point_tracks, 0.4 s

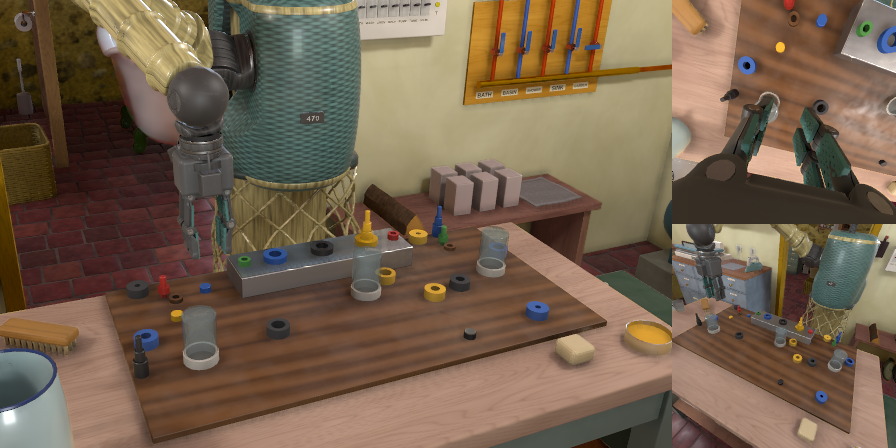R -202 25 1168, -2 90 43, 91 -16 38, 38. Camera 731, 3 -91 -42
0: (202.1, 167.6, 1.117)
1: (188.5, 242.0, 1.157)
2: (224.5, 235.7, 1.179)

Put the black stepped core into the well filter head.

0: (148.8, 186.6, 1.055)
1: (136.0, 264.7, 1.095)
2: (175.0, 257.8, 1.117)
